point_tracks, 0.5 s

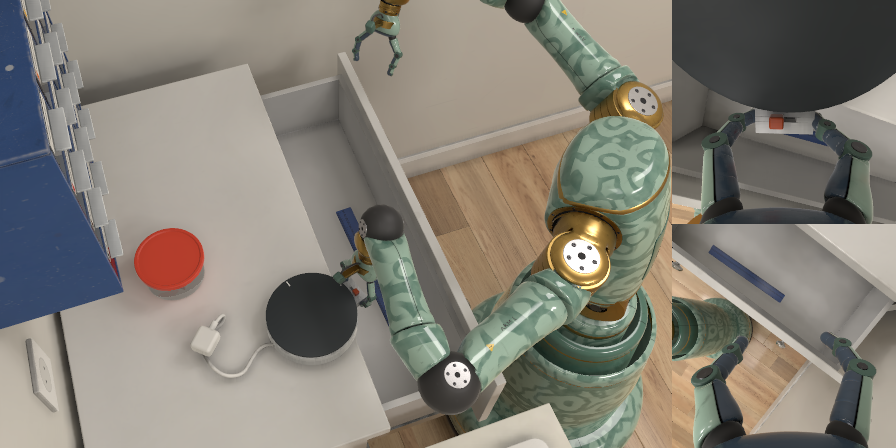R 68 -290 1385, -24 80 55, -86 -43 27, 58, tips 0 -35 97, 0 34 97. L 31 113 1286, -22 64 74, -58 -70 43, 37, tips 0 25 95, 0 -23 96. Camera 1357, 0 -52 -85
0: (391.0, -1.8, 1.319)
1: (391.7, 70.5, 1.375)
2: (353.9, 54.1, 1.395)
3: (0.000, -0.035, 0.097)
4: (0.000, 0.034, 0.097)
10: (371.6, 246.7, 1.197)
11: (343.4, 278.2, 1.298)
12: (363.4, 303.3, 1.274)
13: (0.000, 0.025, 0.095)
14: (0.000, -0.023, 0.096)

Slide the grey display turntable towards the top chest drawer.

0: (391.0, -1.8, 1.319)
1: (391.8, 70.5, 1.375)
2: (353.9, 54.1, 1.395)
4: (0.000, 0.034, 0.096)
10: (362.4, 204.2, 1.237)
11: (339.3, 244.3, 1.332)
12: (357.3, 258.9, 1.317)
13: (0.000, -0.011, 0.076)
14: (0.000, 0.022, 0.060)
